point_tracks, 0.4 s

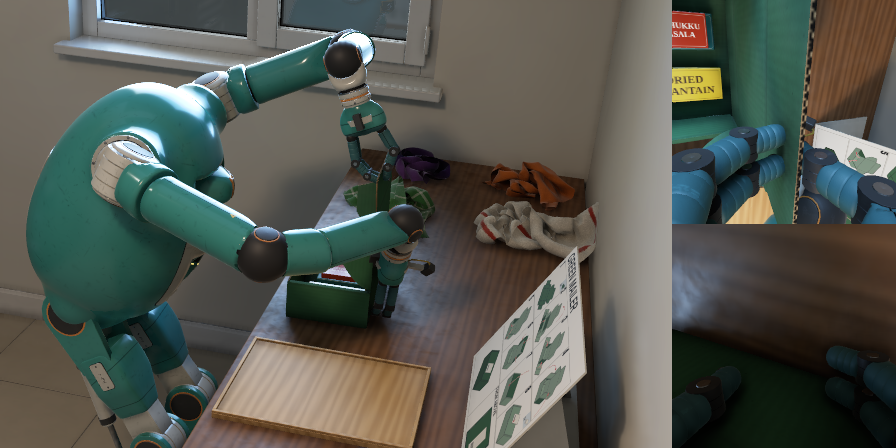R 94 147 1930, -14 63 76, -9 76 -64, 56, tips 0 -38 145, 12 36 146, -12 36 146. L 87 -97 1851, 32 91 25, 92 -24 -30, 0, tips 0 10 146, 12 -7 146, -12 -6 147. Base. Camera 1787, 7 -91 -41
0: (392.0, 259.7, 1.839)
1: (381.9, 279.9, 1.955)
2: (379.8, 310.2, 1.906)
3: (0.000, -0.038, 0.145)
4: (0.012, 0.036, 0.146)
5: (-0.012, 0.036, 0.146)
10: (360.6, 115.6, 1.821)
11: (384.3, 172.1, 1.848)
12: (374.7, 174.7, 1.854)
13: (0.000, 0.010, 0.146)
14: (0.012, -0.007, 0.146)
15: (-0.012, -0.006, 0.147)
base: (0.000, 0.000, 0.000)

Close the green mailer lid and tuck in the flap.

0: (392.0, 259.8, 1.839)
1: (382.0, 280.0, 1.955)
2: (379.9, 310.3, 1.906)
3: (0.000, -0.037, 0.145)
4: (0.012, 0.037, 0.147)
10: (327.5, 129.9, 1.845)
11: (369.7, 174.7, 1.857)
12: (362.0, 180.3, 1.865)
13: (0.000, -0.014, 0.132)
14: (0.012, 0.010, 0.138)
15: (-0.012, 0.014, 0.137)
